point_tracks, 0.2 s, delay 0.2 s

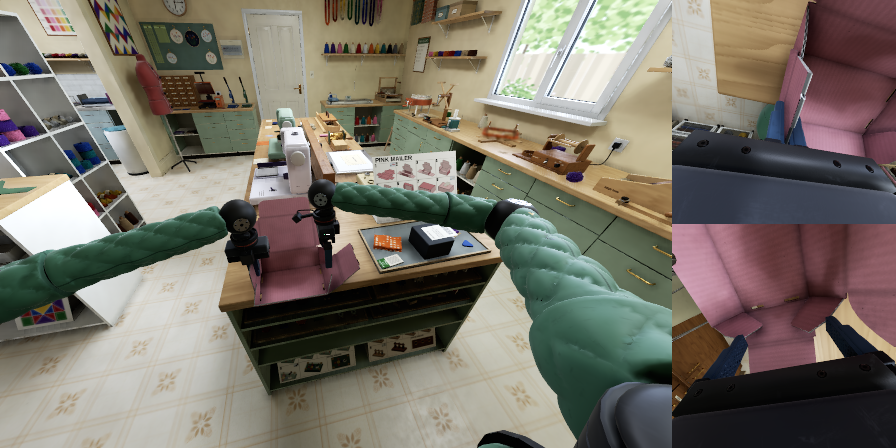R -33 97 749, 2 88 48, -17 -47 87, 110. L -250 148 695, -1 80 60, 98 -12 17, 3. Base. Head -14 36. Camera 620, 0 -80 -59
0: (323.6, 220.4, 0.692)
1: (328.0, 264.2, 0.693)
2: (322.9, 241.5, 0.806)
10: (245.4, 241.7, 0.624)
11: (258.2, 270.3, 0.697)
12: (250.7, 271.4, 0.693)
base: (0.000, 0.000, 0.000)
head: (-0.245, 0.630)

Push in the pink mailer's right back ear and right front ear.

0: (322.9, 227.7, 0.676)
1: (329.9, 272.6, 0.674)
2: (321.6, 249.6, 0.787)
10: (246.0, 244.5, 0.629)
11: (258.3, 272.7, 0.702)
12: (251.6, 273.7, 0.699)
head: (-0.246, 0.627)
